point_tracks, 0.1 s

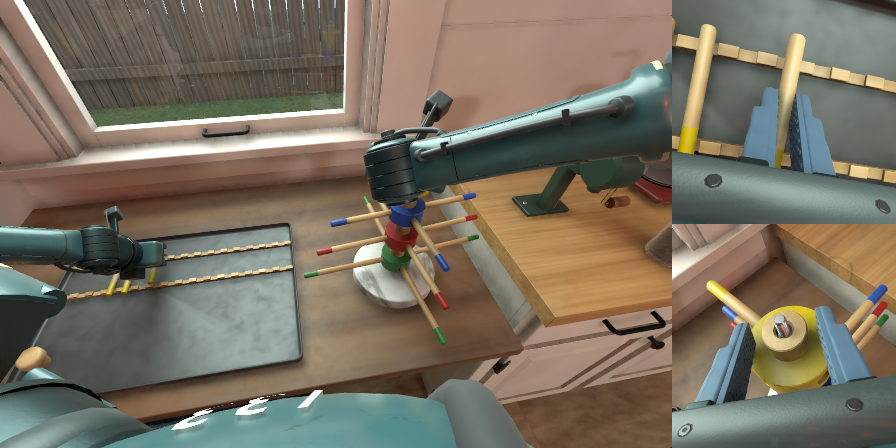R 134 -101 527, 33 -21 92, 92 28 -27, 46. L -417 88 717, -9 23 97, 99 -10 12, 11. Base. Head 21 45. Camera 619, 0 -71 -71
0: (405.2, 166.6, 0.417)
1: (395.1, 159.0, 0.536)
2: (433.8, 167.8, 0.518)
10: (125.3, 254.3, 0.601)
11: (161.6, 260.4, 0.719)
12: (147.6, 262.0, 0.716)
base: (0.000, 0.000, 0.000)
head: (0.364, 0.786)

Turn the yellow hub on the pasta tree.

0: (419.4, 168.4, 0.413)
1: (395.0, 160.4, 0.532)
2: (434.6, 165.5, 0.522)
10: (126.1, 240.6, 0.568)
11: (164.8, 249.6, 0.686)
12: (155.6, 250.0, 0.685)
head: (0.361, 0.785)
